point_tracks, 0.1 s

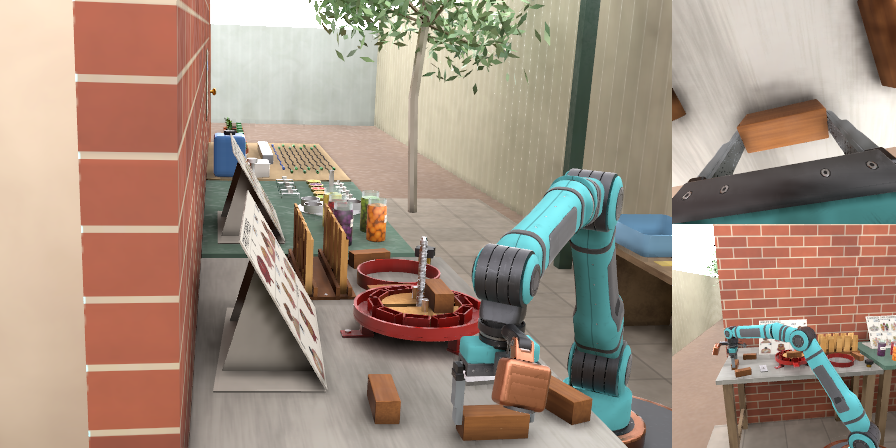R 242 292 1238, -4 97 23, 99 0 14, 103. Camera 594, 4 -97 -23
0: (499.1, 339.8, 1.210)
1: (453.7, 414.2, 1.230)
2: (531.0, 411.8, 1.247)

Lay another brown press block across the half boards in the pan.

0: (499.0, 339.3, 1.210)
1: (456.7, 413.7, 1.230)
2: (527.8, 411.4, 1.246)
